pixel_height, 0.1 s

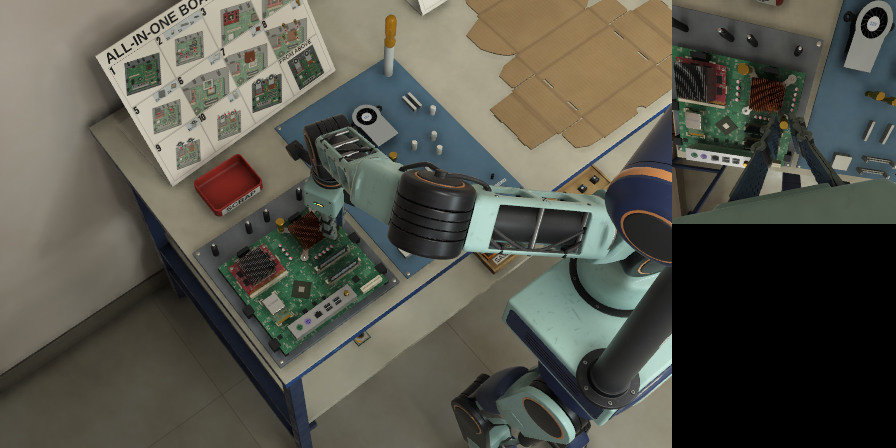R -29 1448 764, 0 100 1, 44 -1 90, 18. Base. Camera 1521, -2 88 47, 100 2 0

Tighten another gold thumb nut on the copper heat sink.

R333222074501449499511 B500500500
